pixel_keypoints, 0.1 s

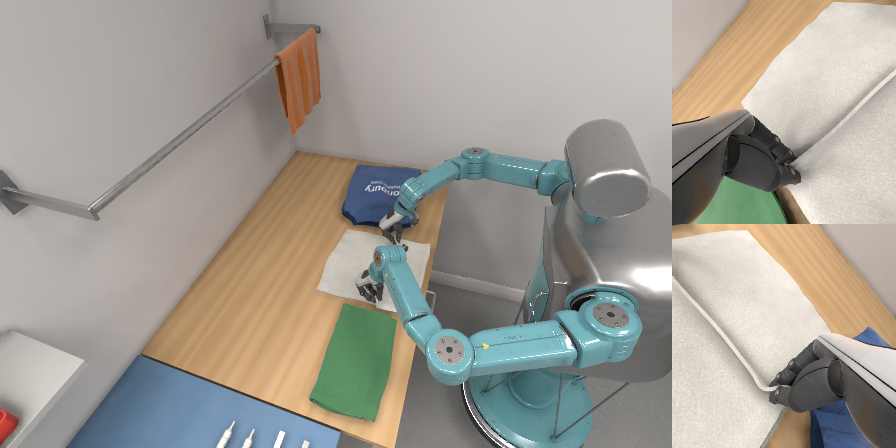R 213 59 1247, 35 72 60, -90 9 42, 0, tips 15 41 125, 21 51 126, 5 52 126. L 122 224 1083, 33 76 56, 85 2 -53, 0, tips 15 -35 126, 22 -50 126, 4 -48 126. Base. Camera 1730, -6 -72 -69

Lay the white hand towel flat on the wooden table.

R549486503560523503555523503t506538478i496473485m500487492 L526568504540608503534606503t506457477i495528484m502513492 B500500500
